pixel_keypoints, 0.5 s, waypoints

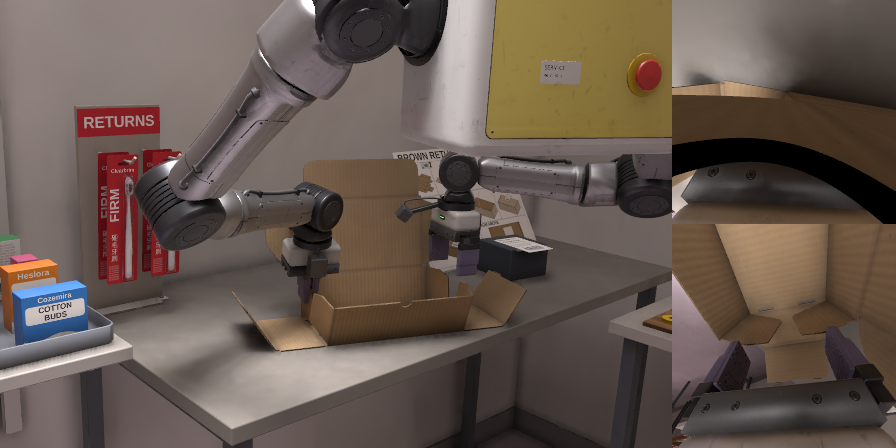R 219 70 1402, -3 97 23, -36 -23 90, 94. L -53 126 1367, -10 91 40, 94 -5 35, 2. Base. Camera 496, 4 -97 -23

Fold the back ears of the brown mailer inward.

R619472501630578501600552501 L476514500474601499466602501 B500500500
